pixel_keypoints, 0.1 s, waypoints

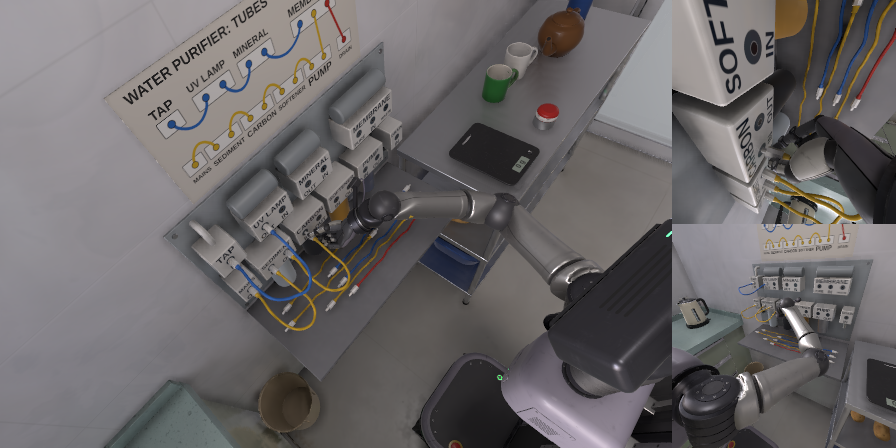R -58 31 920, -99 15 0, 9 57 82, 2, tips 12 30 104, 17 50 106, 6 38 53, -8 36 47. Base. Camera 1786, -15 -51 -85

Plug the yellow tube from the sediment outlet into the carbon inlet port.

R521503500473512503473516497t503517493i499481492m500500500r500500500 B500500500
